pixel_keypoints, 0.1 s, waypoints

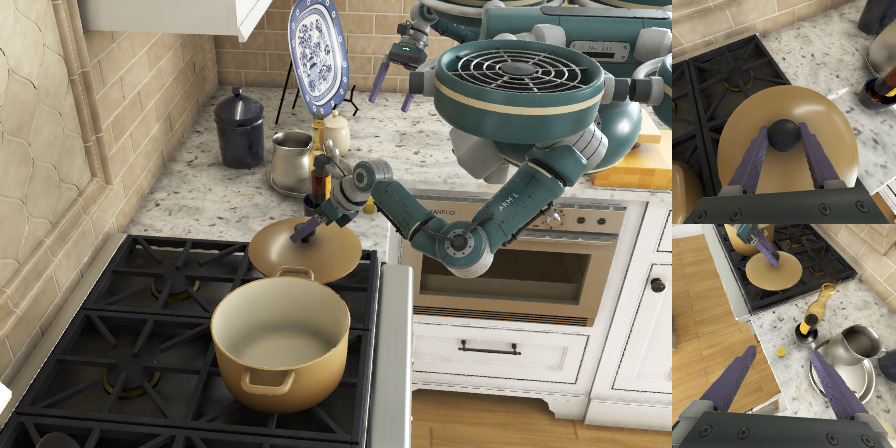R 125 -289 1607, -38 93 -1, -81 -33 49, 80. L -66 13 1376, -58 43 69, 50 -48 72, 43. Camera 1834, 0 -83 -55

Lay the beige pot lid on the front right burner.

R570248499570325499534310499 L499509497472538494457559499
